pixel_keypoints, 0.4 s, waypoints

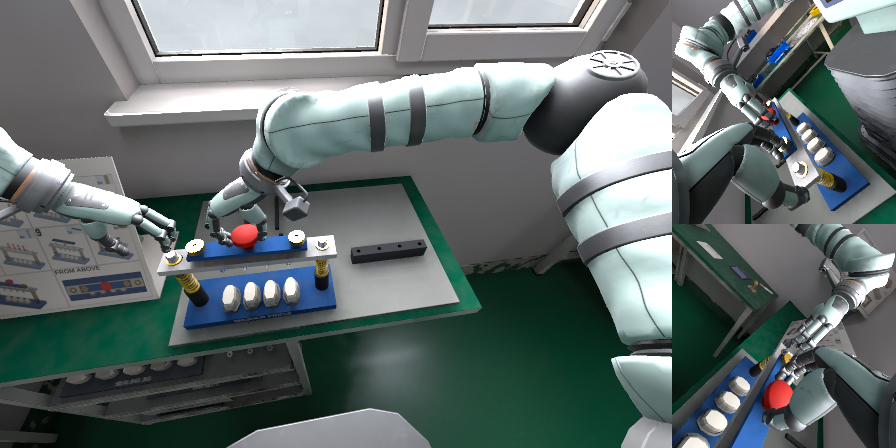R -147 21 416, -3 66 75, -100 3 -6, 37, tips 10 14 105, 20 61 105, 5 65 106. L -289 34 396, -3 66 75, -97 16 -18, 46, tips 13 -10 104, 20 -69 105, 5 -69 105. Base. Head -9 41. Camera 551, 2 -66 -76

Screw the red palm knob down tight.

R383422484428512490384516485t497494499i501508500m501506500 L255442501282538500333527502t500501500i500499500m500499500 B500500500
